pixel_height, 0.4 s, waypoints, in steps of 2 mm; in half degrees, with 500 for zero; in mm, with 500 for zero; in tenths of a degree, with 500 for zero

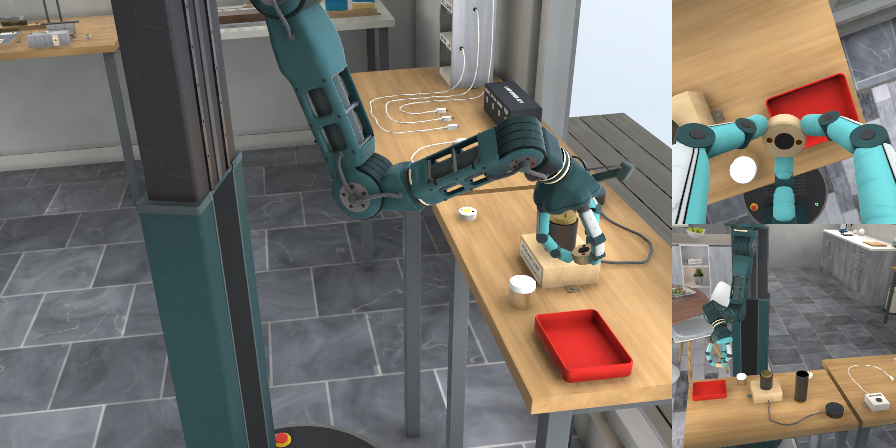R 366 618 1021, 33 94 -8, -66 17 -73, 34, tips 0 -25 151, 22 13 151, -22 13 151. Base. Camera 1579, -2 47 88, 100 5 0

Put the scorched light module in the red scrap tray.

R584297451506512524485t500513495i483490491m517490491 B500500500
